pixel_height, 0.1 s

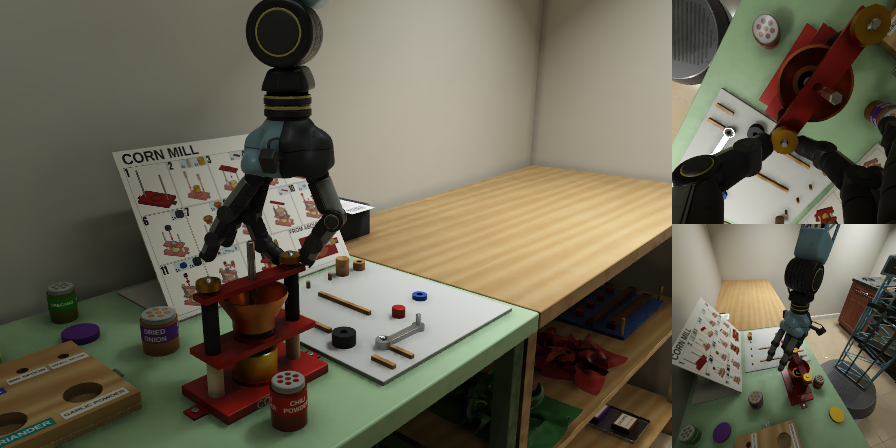R -62 261 773, -1 100 0, -97 -1 23, 19, tips 0 -22 174, 30 106 171, 0 20 177, -30 106 170. Camera 431, 0 28 96, 100 1 0

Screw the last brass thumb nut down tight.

R289250170500526499485t500528486i500493504m500456474r500492504
